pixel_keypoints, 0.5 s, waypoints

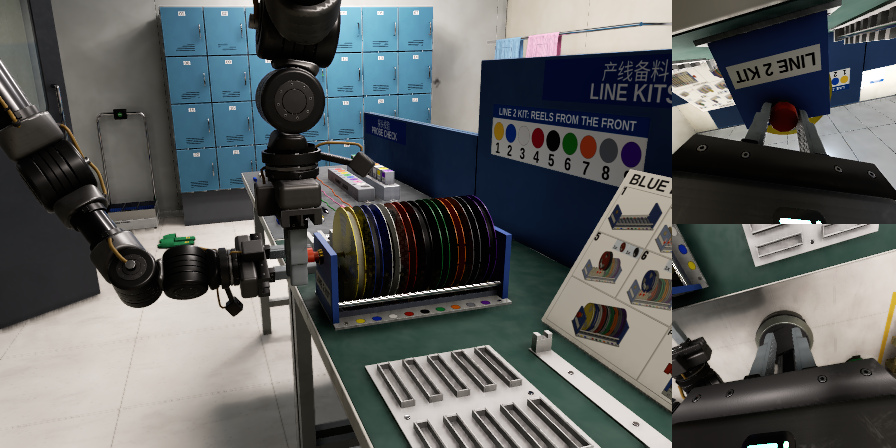R -49 58 652, 2 96 28, 24 26 -93, 24. L -52 62 923, 97 -9 24, -24 -65 72, 35. Base. Camera 413, -3 -96 -28

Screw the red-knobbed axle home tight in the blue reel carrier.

R455427498456559498462577498 L402562499470530468471568528 B500500500
